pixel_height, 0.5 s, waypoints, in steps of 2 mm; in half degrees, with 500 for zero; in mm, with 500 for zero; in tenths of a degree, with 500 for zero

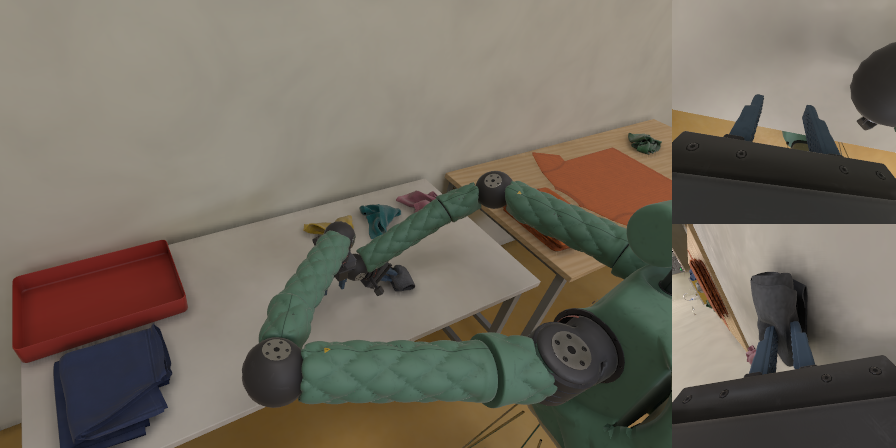R 298 1146 1088, 71 57 41, -50 82 -29, 17. L 79 1018 902, 0 100 0, 87 0 49, 50. Base. Camera 1990, 6 65 76, 100 -9 0

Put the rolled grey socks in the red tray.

R384276426496500508503 L332287486 B500500500
